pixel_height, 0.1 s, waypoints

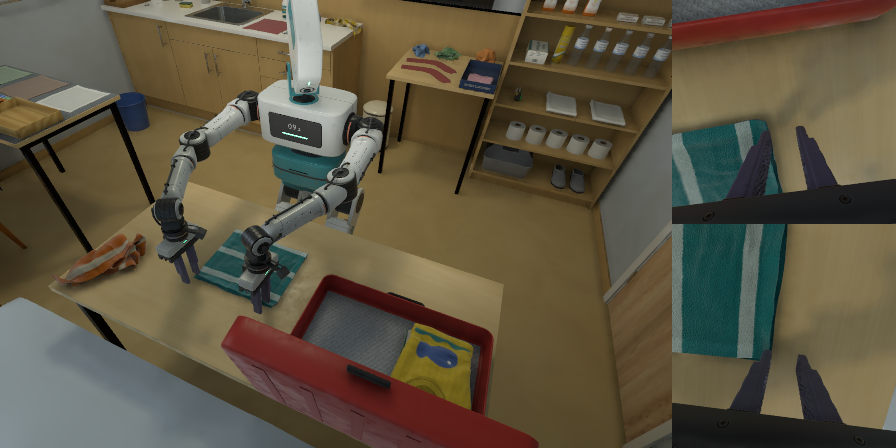R -433 923 733, 1 100 -7, -40 -6 -91, 34. L -193 923 628, -5 100 -5, -40 -6 -91, 34. Base. Camera 968, 2 69 73, 100 -3 0

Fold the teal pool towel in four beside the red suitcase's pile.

R189271054503500499500 L261301055504500499500
